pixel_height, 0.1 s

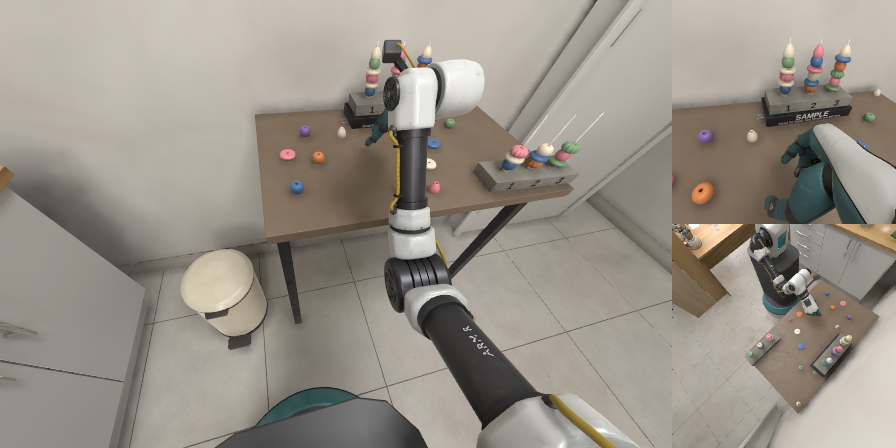R 107 314 517, -48 86 16, 32 0 95, 27, tips 15 17 124, 15 76 126, 6 43 74, -10 40 66, -21 39 60. Base. Head -14 37. Camera 409, 5 79 61, 100 -6 0

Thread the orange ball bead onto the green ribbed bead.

R349138078500489500500t500500500i500500500m500500500r500500500l500500500 B500500500
